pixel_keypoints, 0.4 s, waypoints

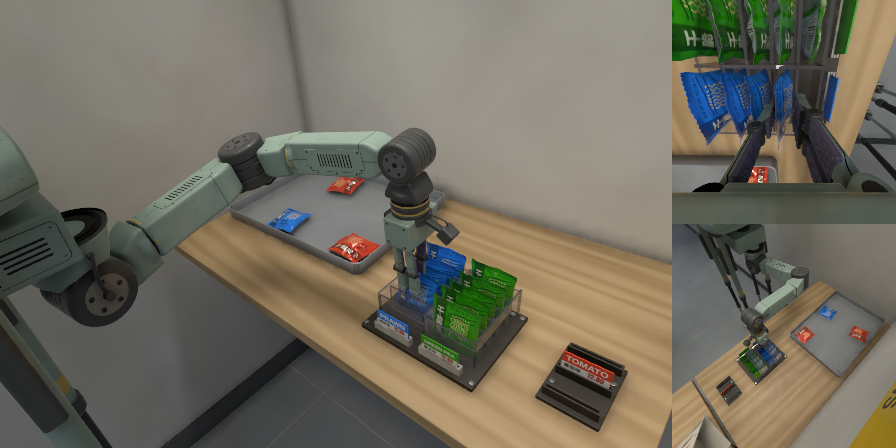R 145 98 796, 15 82 55, -69 48 -54, 23. Base. Camera 1438, -12 -84 -53

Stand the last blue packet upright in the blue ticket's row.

R573474480583549482569567481
